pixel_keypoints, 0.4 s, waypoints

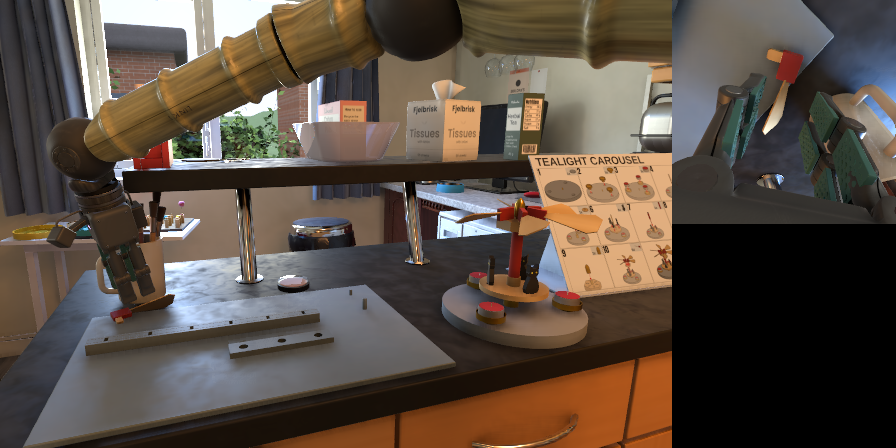R -342 96 706, 4 87 50, -65 -35 68, 44. Base. Camera 311, 0 -98 -21

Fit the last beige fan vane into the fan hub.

R276521519303622523294602508 B500500500
